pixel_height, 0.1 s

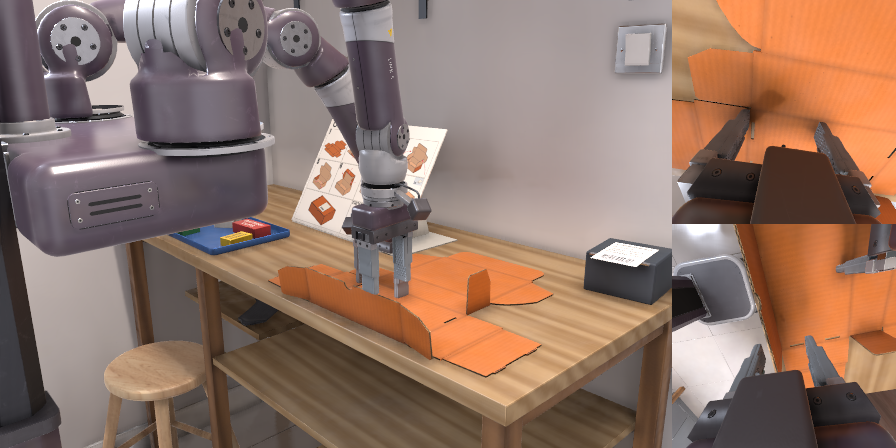R 69 336 899, 2 100 3, 76 -4 64, 58. L 73 413 1082, 0 100 0, 64 0 -77, 94. Base. Camera 428, -1 26 96, 100 3 0

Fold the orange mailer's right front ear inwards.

R375286098497500502500 L379286005501500502501 B500500500
